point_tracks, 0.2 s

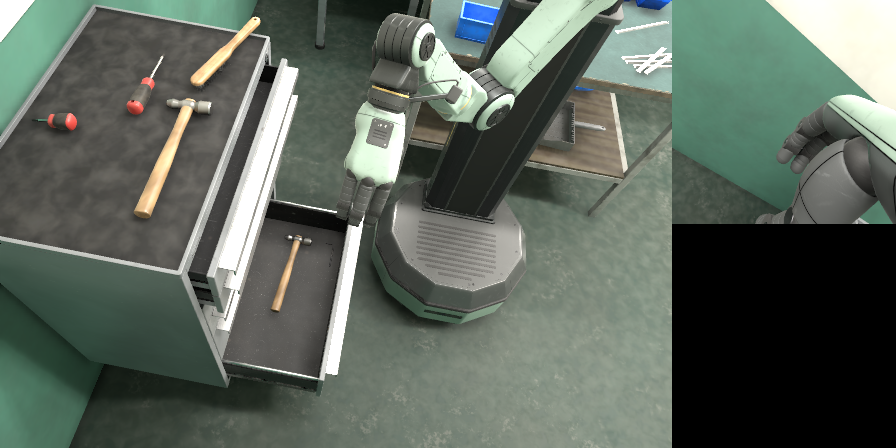R 57 -40 859, -16 57 81, -24 77 -59, 59, tips 20 17 149, 27 95 150, 5 95 150, -16 96 145. Camera 1816, 8 -52 -85
0: (384.7, 151.5, 0.762)
1: (372.8, 183.2, 0.882)
2: (363.4, 217.3, 0.835)
3: (0.020, 0.017, 0.149)
4: (0.027, 0.095, 0.150)
5: (0.005, 0.095, 0.150)
6: (-0.016, 0.096, 0.145)

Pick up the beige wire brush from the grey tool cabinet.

0: (365.4, 142.2, 0.800)
1: (356.1, 176.2, 0.917)
2: (345.3, 202.7, 0.877)
3: (0.021, 0.032, 0.147)
4: (0.027, 0.087, 0.149)
5: (0.005, 0.090, 0.149)
6: (-0.016, 0.092, 0.145)
